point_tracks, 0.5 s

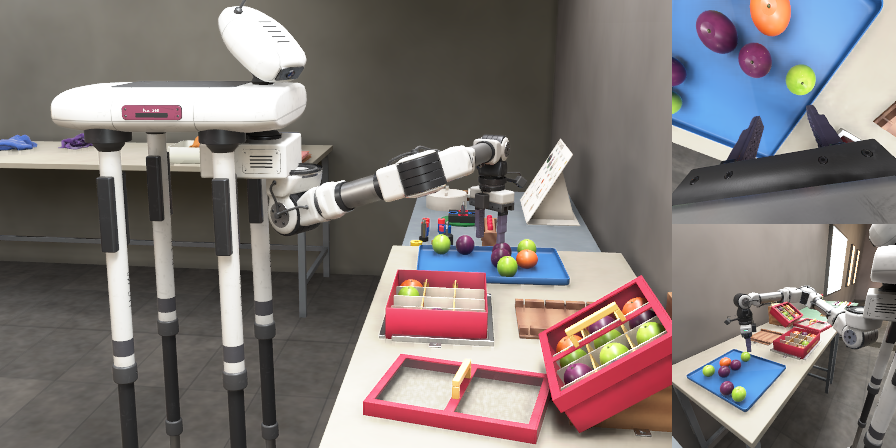R 391 30 2056, 0 97 24, 58 19 -79, 61. Base. Camera 1481, -1 -97 -24
0: (491.1, 188.4, 2.027)
1: (477.7, 231.6, 2.088)
2: (501.0, 238.1, 2.024)
base: (0.000, 0.000, 0.000)

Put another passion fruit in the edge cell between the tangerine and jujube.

0: (501.9, 191.6, 2.096)
1: (489.1, 233.4, 2.157)
2: (512.0, 239.5, 2.093)
